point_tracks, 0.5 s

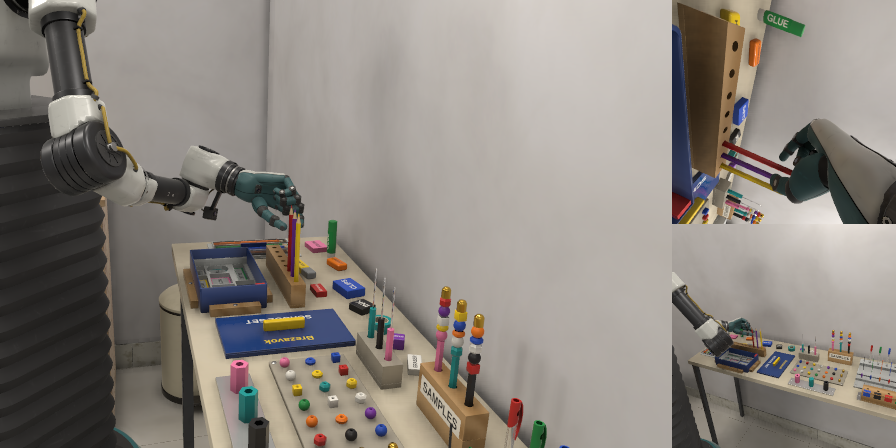R -86 -1 1195, 48 59 -65, 84 -12 52, 10, tips 15 29 125, 15 65 125, 7 44 74, -10 40 66, -21 39 60. Base. Camera 494, 5 -95 -29
0: (263.3, 187.5, 1.272)
1: (282.2, 223.7, 1.187)
2: (296.3, 221.8, 1.202)
3: (0.015, 0.029, 0.125)
4: (0.015, 0.065, 0.125)
5: (0.007, 0.044, 0.074)
6: (-0.010, 0.040, 0.066)
7: (-0.021, 0.039, 0.060)
base: (0.000, 0.000, 0.000)

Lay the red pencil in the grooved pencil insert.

0: (263.1, 187.8, 1.272)
1: (284.4, 223.6, 1.189)
2: (293.8, 222.4, 1.200)
3: (0.015, 0.037, 0.124)
4: (0.016, 0.058, 0.125)
5: (0.006, 0.043, 0.074)
